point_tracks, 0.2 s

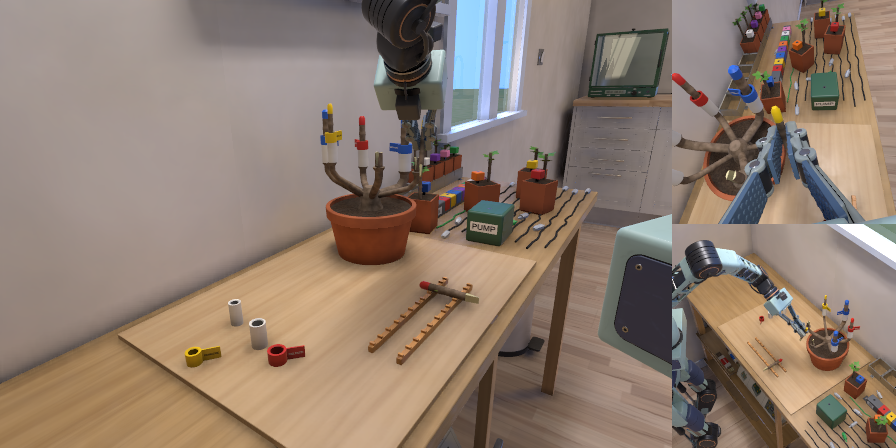R 153 -151 751, 28 37 89, 94 7 -33, 8. Camera 376, -4 -94 -33
0: (413.1, 94.6, 0.645)
1: (413.2, 137.7, 0.756)
2: (429.3, 137.8, 0.746)

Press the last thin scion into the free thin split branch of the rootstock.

0: (405.1, 91.6, 0.652)
1: (415.9, 127.6, 0.762)
2: (427.1, 127.7, 0.754)
